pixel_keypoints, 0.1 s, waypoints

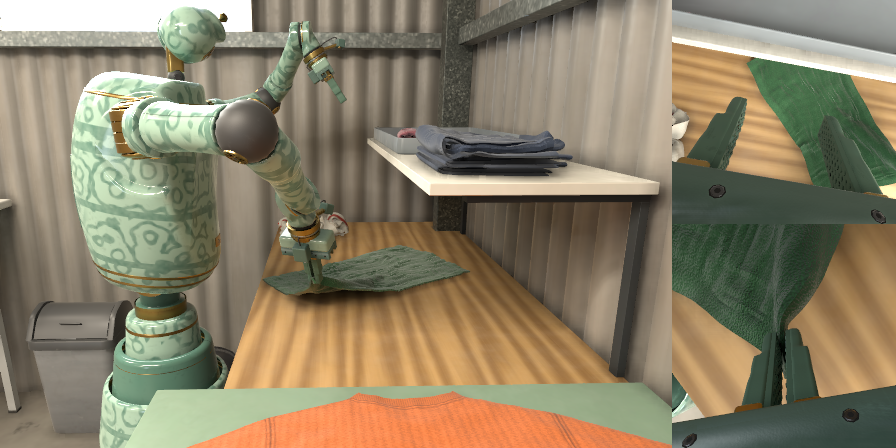R -46 118 1131, 15 82 56, 93 8 -36, 6. L 17 -369 1483, 55 81 18, -2 23 -97, 60. Base. Camera 1229, 0 -97 -23

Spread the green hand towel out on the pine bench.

R470513501472576502486578500 L483260501506312501506313501 B470472493
